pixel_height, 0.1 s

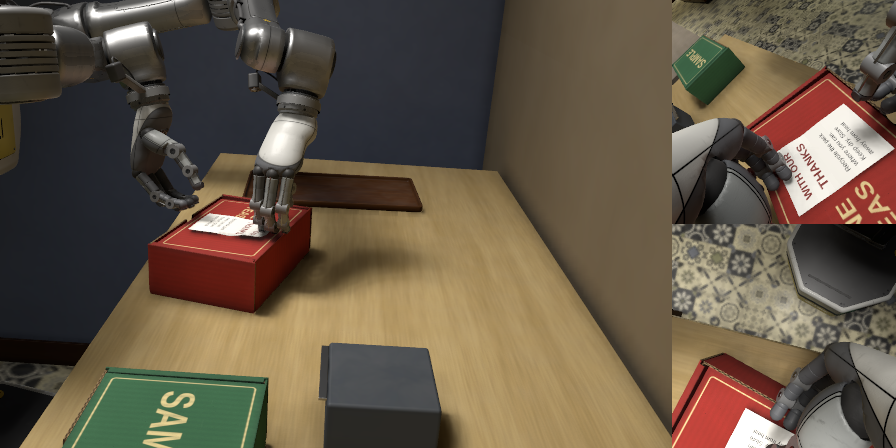R -203 352 1054, 76 51 -40, -50 85 14, 21, tips 15 32 134, 25 69 135, 7 70 135, -11 70 131. L -67 372 1047, 6 98 21, 28 -22 94, 59, tips 12 -13 134, 25 -89 135, 7 -88 135, -11 -89 131. Base. Camera 473, 2 35 94, 100 -6 0

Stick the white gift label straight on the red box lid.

R182198119500500500501t500499500i500501500m500500500r500500500 L278214093503500499498t500500500i500505500m500500500r500500500
